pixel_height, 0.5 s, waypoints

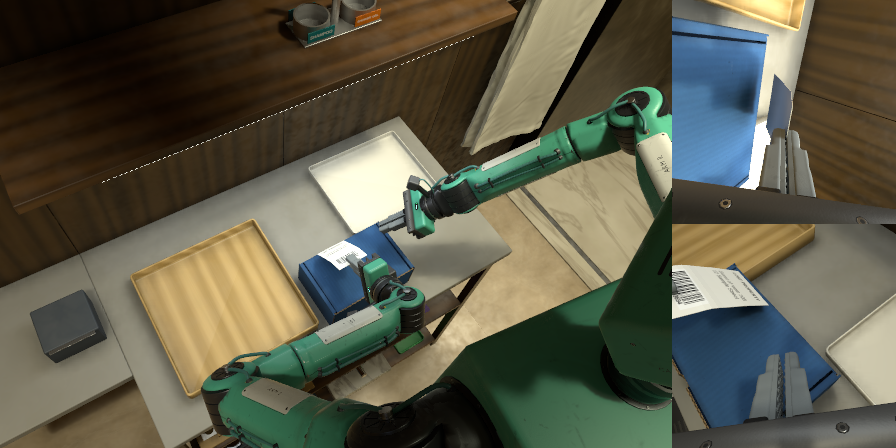R 216 1130 678, -70 71 -2, -4 -1 100, 4. L 132 1109 570, -46 48 75, -26 -88 40, 0. Base. Camera 1286, 7 85 51, 100 -9 0

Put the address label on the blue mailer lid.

R384225157500500500503 L369256176501500501500 B500500500
